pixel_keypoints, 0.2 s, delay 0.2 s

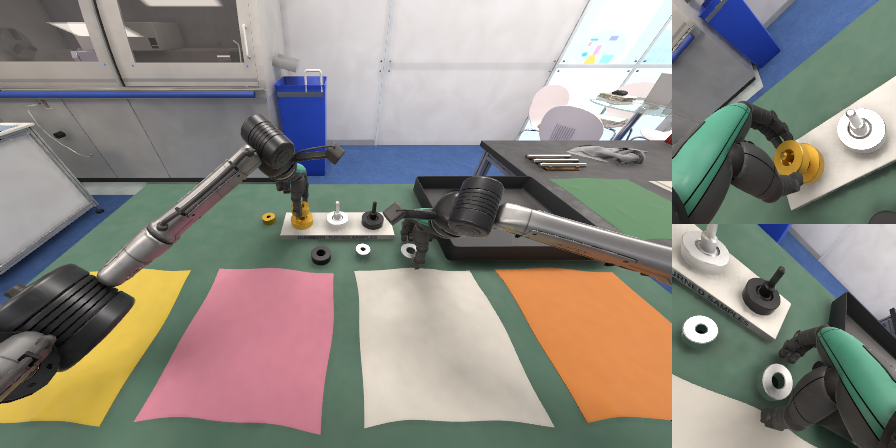R 171 57 504, 0 76 66, 1 -66 76, 67, tips 15 6 124, 23 87 126, 6 88 126, -10 40 66, -22 39 60. L -88 -46 545, 0 75 66, 0 66 -75, 37, tips 16 -19 124, 24 -72 125, 7 -71 126, -10 -43 56, -22 -42 50. Base. Head 0 28. Camera 396, 0 -75 -66

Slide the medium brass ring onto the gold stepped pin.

R588472499580561494570515504t500499500i500500500m500500500r500500500l500500499 L457406511462482520465467499t502478495i499512498m500512496r500500500l500500500 B500500500
